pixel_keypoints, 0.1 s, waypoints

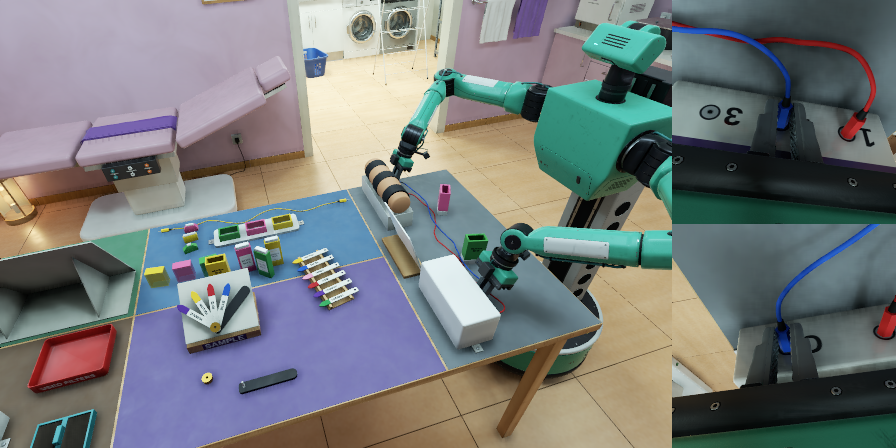R 241 -182 1572, -28 80 53, 27 59 -76, 13. L 416 204 1085, -28 80 53, 28 60 -75, 13. Base. Camera 1732, -5 -77 -63

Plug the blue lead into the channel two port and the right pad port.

R567396499553429504558439495 L662557500646613493636594506 B500499500
